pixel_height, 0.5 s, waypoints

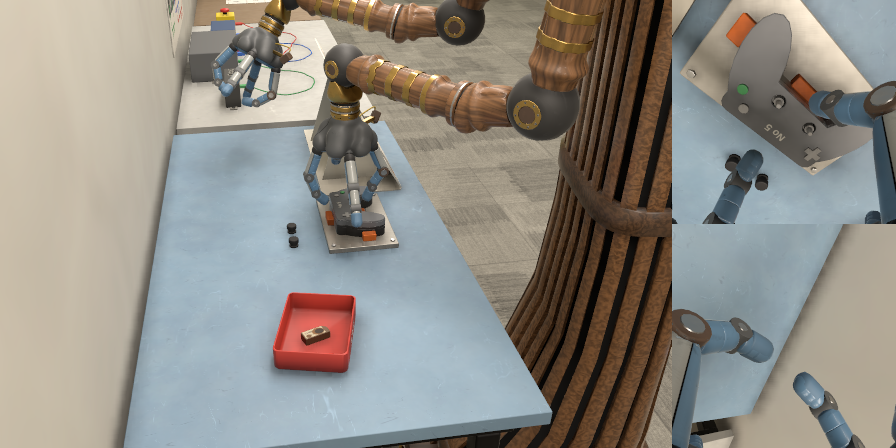R -256 552 1591, -49 82 -30, -87 -45 19, 33, tips 0 -26 163, 143 0 160, 0 26 163, -146 0 158. L 10 666 1296, 0 100 0, 99 0 14, 70, tips 0 45 179, 146 0 157, 0 -45 179, -146 0 158. Base. Camera 740, -1 49 87, 100 2 0

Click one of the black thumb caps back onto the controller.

R233098188500500500499t500500501i504500496m500500499r499500499 L335183104500500500473t500487500i500500501m500514500r500500500 B500500500
